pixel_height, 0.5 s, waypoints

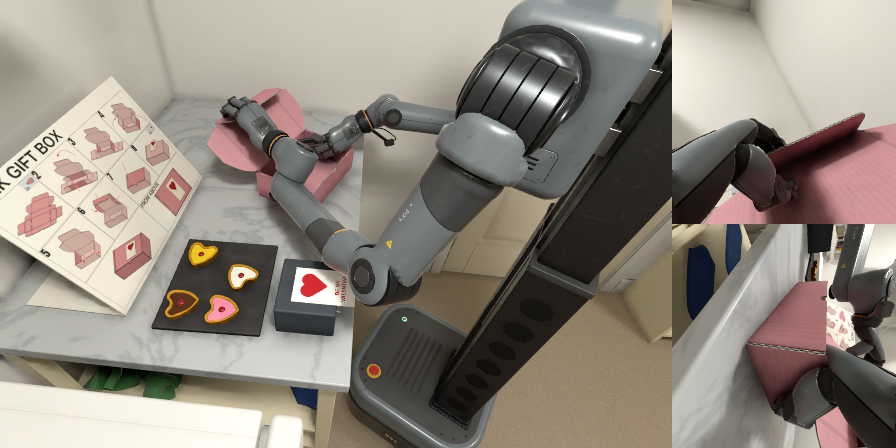R -3 619 909, -63 63 45, -57 1 -82, 7, tips 17 35 123, 24 58 124, 6 59 124, -14 60 122. L -194 488 819, -53 53 66, 50 83 -26, 35, tips 18 -29 122, 26 -79 124, 6 -81 124, -16 -82 122. Base. Camera 646, 4 71 70, 100 -6 0

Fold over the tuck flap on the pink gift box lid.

R320152015503500504493t501507498i500498499m500497499r500497499 L246126144500500500503t499509501i500505500m500508501r501508499 B500500500
